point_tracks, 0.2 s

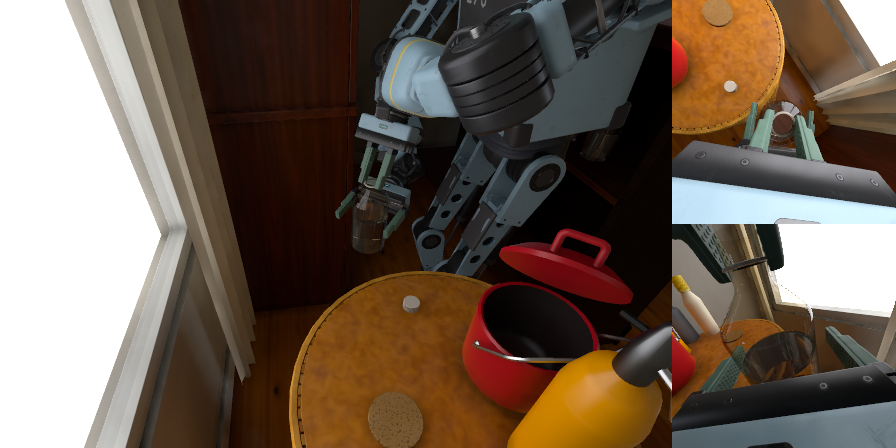R 60 -5 774, -55 63 -55, -83 -35 43, 110. L 73 -89 719, -28 92 27, -79 -38 47, 29. Camera 1259, 0 -78 -63
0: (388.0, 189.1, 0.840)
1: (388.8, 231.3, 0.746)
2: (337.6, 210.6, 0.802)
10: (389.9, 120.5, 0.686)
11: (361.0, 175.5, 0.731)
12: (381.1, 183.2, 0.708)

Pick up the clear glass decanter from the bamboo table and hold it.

0: (389.4, 189.5, 0.838)
1: (382.0, 228.4, 0.753)
2: (346.4, 214.0, 0.792)
10: (390.3, 119.3, 0.685)
11: (367.0, 176.7, 0.723)
12: (375.3, 179.8, 0.713)
